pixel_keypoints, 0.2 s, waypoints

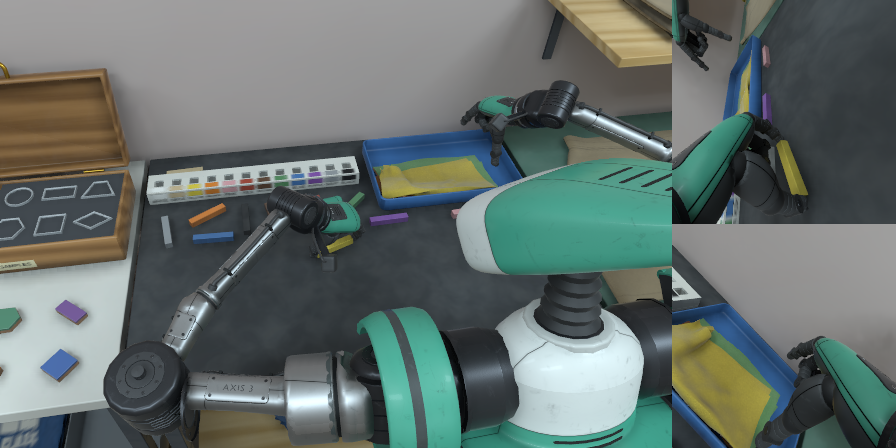R 300 -175 1116, -10 54 84, -43 -78 45, 72, tips 15 -12 123, 15 106 124, 6 43 74, -10 40 66, -21 39 60. L -1 39 1040, -16 46 87, -87 35 -34, 52, tips 15 -1 124, 15 -91 125, 6 -45 62, -10 -43 56, -22 -42 51. Base. Camera 1593, 1 -70 -72

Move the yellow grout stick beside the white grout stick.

R662311501653395502630352499t500500500i500501500m501500500r500500501l500500501 L510490501486539504511524499t501486501i501514500m500500500r500500500l500500500 B500500500
